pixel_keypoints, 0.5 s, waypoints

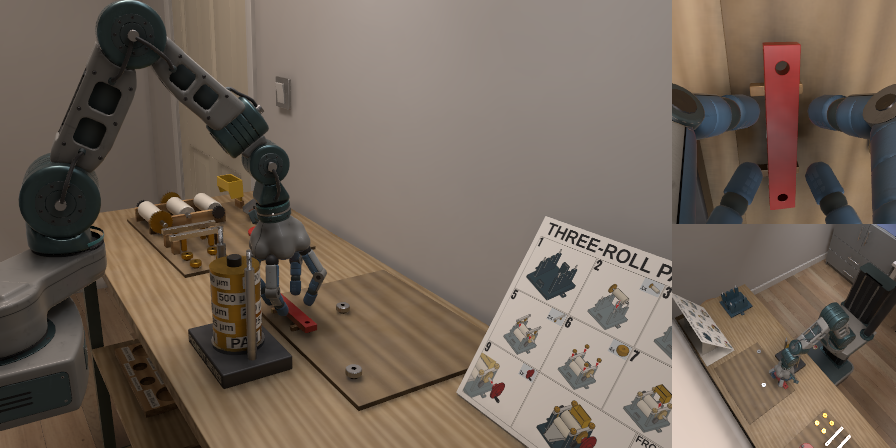R -87 134 1168, 13 92 36, 96 -2 -28, 54, tips 0 -36 158, 36 0 158, 0 37 157, -37 0 157. Base. Camera 562, 1 -94 -33

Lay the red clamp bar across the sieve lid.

R448532505440619501468623506t500510500i491500500m500491500r509500500 B500500500
